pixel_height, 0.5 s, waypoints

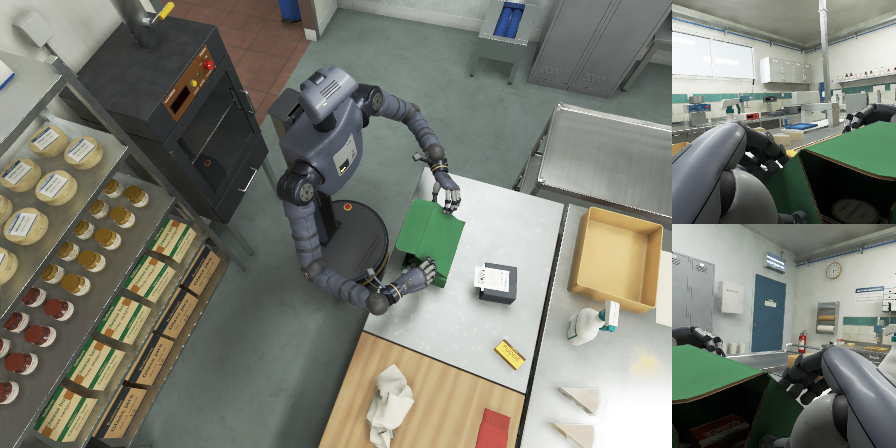R 152 1336 499, 41 57 71, 79 -61 3, 47, tips 15 16 124, 21 78 125, 4 78 125, -12 78 121, -28 79 110. L 241 1335 707, -23 57 -79, -53 61 59, 46, tips 14 -16 125, 21 -77 126, 4 -77 125, -12 -78 122, -28 -80 109. Base. Camera 1483, -10 89 44, 99 11 0

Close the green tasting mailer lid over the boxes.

R419263152500500500501t501498500i500501501m500501500r500502500l500502500 L439208147500500501498t502499499i500501499m499500500r500500500l500500500 B500500500
